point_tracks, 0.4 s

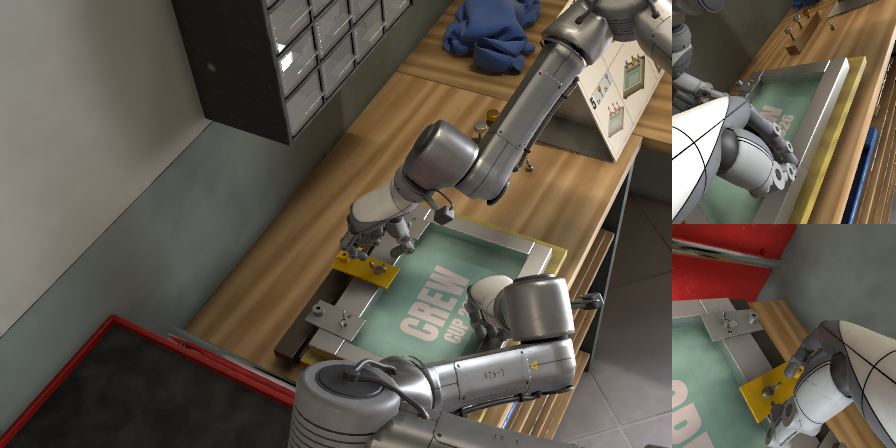R 70 54 1354, 11 68 73, -99 7 9, 21, tips 15 24 122, 17 77 124, 7 47 80, -11 44 71. L 248 162 1253, 11 67 73, 36 66 -66, 0, tips 18 -47 132, 24 -57 134, 6 -58 134, -11 -61 131. Base. Camera 1926, -11 -68 -73
0: (372.1, 204.8, 1.267)
1: (390.7, 255.1, 1.352)
2: (365.4, 256.8, 1.356)
3: (0.015, 0.024, 0.122)
4: (0.017, 0.077, 0.124)
5: (0.007, 0.047, 0.080)
6: (-0.011, 0.044, 0.071)
10: (503.2, 281.5, 1.164)
11: (503.1, 335.8, 1.246)
12: (496.6, 325.9, 1.259)
13: (0.018, -0.047, 0.132)
14: (0.024, -0.057, 0.134)
15: (0.006, -0.058, 0.134)
16: (-0.011, -0.061, 0.131)
base: (0.000, 0.000, 0.000)

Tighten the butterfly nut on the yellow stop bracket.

0: (371.3, 214.4, 1.275)
1: (389.9, 263.3, 1.361)
2: (364.9, 265.9, 1.364)
3: (0.015, 0.025, 0.122)
4: (0.017, 0.076, 0.123)
5: (0.007, 0.047, 0.081)
6: (-0.011, 0.043, 0.071)
10: (502.0, 286.6, 1.172)
11: (502.1, 340.9, 1.253)
12: (495.5, 330.8, 1.266)
13: (0.017, -0.047, 0.132)
14: (0.024, -0.057, 0.135)
15: (0.006, -0.059, 0.135)
16: (-0.011, -0.062, 0.131)
